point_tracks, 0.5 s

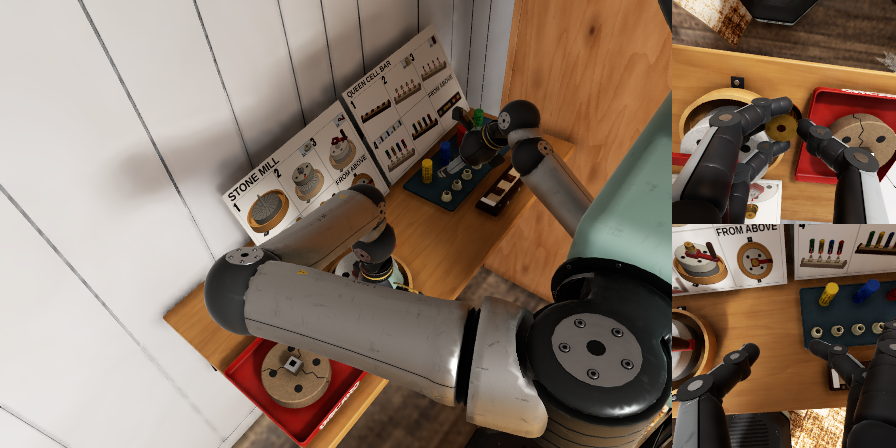R 269 -140 1172, -34 25 91, 66 -62 42, 48, tips 0 -34 145, 23 96 135, 0 32 147, -23 102 129. L 94 180 1024, 14 65 75, -62 64 -45, 26, tips 0 21 144, 23 -2 144, 0 -24 147, -23 1 145. Base. Camera 1038, -13 -66 -74
0: (481.8, 142.7, 1.063)
1: (442.2, 171.5, 1.158)
2: (458.7, 154.6, 1.186)
3: (0.000, -0.034, 0.145)
4: (0.023, 0.096, 0.135)
5: (0.000, 0.032, 0.147)
6: (-0.023, 0.102, 0.129)
10: (377.0, 277.8, 0.935)
11: (374.6, 319.9, 1.014)
12: (387.8, 303.5, 1.034)
13: (0.000, 0.021, 0.144)
14: (0.023, -0.002, 0.144)
15: (0.000, -0.024, 0.147)
16: (-0.023, 0.001, 0.145)
base: (0.000, 0.000, 0.000)

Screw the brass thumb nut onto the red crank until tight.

0: (481.8, 142.7, 1.063)
1: (442.1, 171.5, 1.157)
2: (458.7, 154.6, 1.186)
4: (0.023, 0.100, 0.131)
5: (0.000, 0.032, 0.146)
6: (-0.023, 0.103, 0.130)
10: (372.1, 260.4, 0.939)
11: (375.0, 302.3, 1.018)
12: (378.9, 289.4, 1.037)
13: (0.000, 0.011, 0.141)
14: (0.023, -0.001, 0.144)
15: (0.000, -0.010, 0.143)
16: (-0.023, 0.002, 0.145)
